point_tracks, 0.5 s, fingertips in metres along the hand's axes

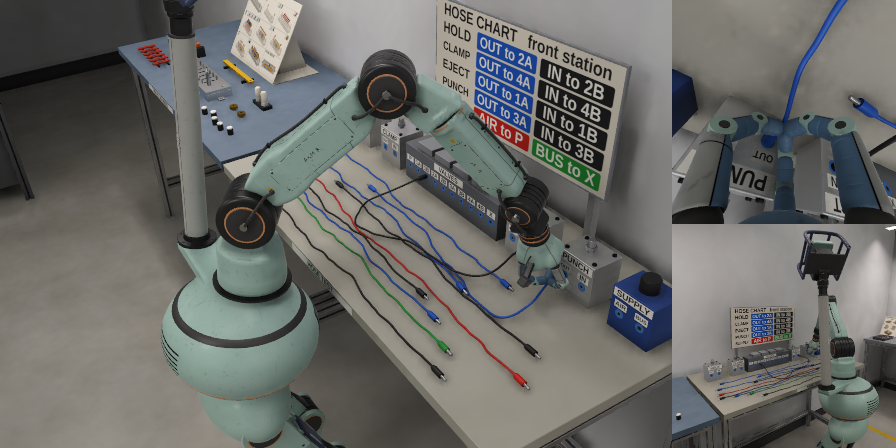R 453 122 1490, 38 66 65, -47 -47 75, 0, tips 0 -9 133, 7 4 132, -3 4 133. Base. Camera 1004, -7 -83 -56
0: (537.2, 244.6, 1.412)
1: (551.4, 283.1, 1.482)
2: (544.9, 278.0, 1.497)
3 thumb: (0.000, -0.009, 0.133)
4 index: (0.007, 0.004, 0.132)
5 middle: (-0.003, 0.004, 0.133)
base: (0.000, 0.000, 0.000)

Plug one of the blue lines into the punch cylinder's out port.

0: (536.8, 244.5, 1.412)
1: (554.9, 286.0, 1.473)
2: (540.4, 274.9, 1.507)
3 thumb: (0.000, 0.012, 0.114)
4 index: (-0.018, -0.010, 0.104)
5 middle: (0.021, -0.012, 0.102)
base: (-0.001, 0.000, -0.001)
